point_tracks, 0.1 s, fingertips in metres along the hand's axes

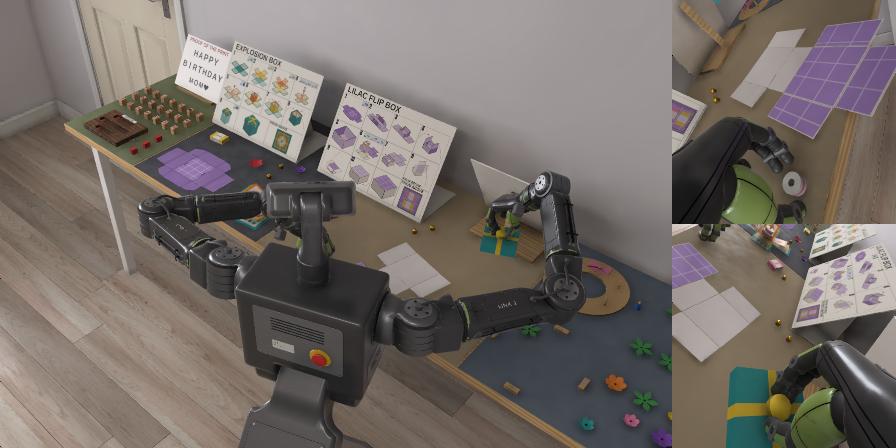R 429 23 1832, 2 77 63, -68 -45 58, 20, tips 15 28 124, 24 63 125, 6 64 125, -10 42 56, -22 42 51. L -59 100 1960, 1 77 63, -100 5 -4, 37, tips 15 -21 124, 24 -73 125, 6 -72 126, -10 -40 66, -21 -39 60. Base. Camera 1340, -1 -78 -63
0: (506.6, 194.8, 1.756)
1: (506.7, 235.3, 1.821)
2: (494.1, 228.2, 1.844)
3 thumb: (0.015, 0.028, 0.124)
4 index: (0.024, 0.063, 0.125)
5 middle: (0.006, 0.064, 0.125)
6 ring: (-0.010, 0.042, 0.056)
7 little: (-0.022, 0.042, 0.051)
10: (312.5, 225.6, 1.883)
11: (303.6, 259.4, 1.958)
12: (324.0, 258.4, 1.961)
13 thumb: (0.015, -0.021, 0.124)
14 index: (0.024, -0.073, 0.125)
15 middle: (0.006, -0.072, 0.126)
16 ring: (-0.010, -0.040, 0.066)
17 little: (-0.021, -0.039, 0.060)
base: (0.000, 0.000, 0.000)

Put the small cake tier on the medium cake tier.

0: (506.5, 194.7, 1.756)
1: (504.3, 234.0, 1.825)
2: (496.3, 229.5, 1.839)
3 thumb: (0.017, 0.048, 0.118)
4 index: (0.023, 0.055, 0.122)
5 middle: (0.005, 0.054, 0.121)
6 ring: (-0.011, 0.042, 0.057)
7 little: (-0.021, 0.041, 0.052)
10: (312.8, 228.3, 1.889)
11: (303.9, 261.9, 1.964)
12: (324.3, 260.9, 1.966)
13 thumb: (0.015, -0.021, 0.125)
14 index: (0.023, -0.073, 0.125)
15 middle: (0.006, -0.073, 0.126)
16 ring: (-0.010, -0.040, 0.065)
17 little: (-0.022, -0.039, 0.059)
